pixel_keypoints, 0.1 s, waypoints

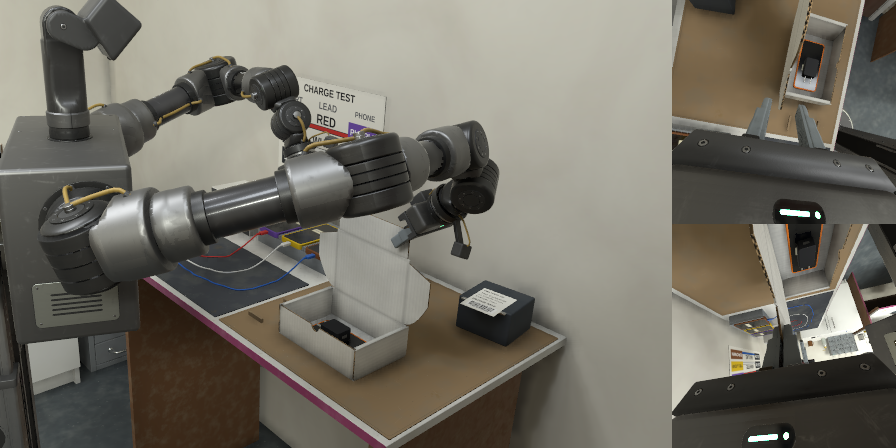R 120 30 1240, -51 45 73, -74 20 -64, 2. L -33 -17 1398, 30 95 -3, -74 21 -64, 34. Base. Camera 690, 5 -93 -35

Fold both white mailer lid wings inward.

R589487482560524491554530495 L466405500473490500493482500 B500500500
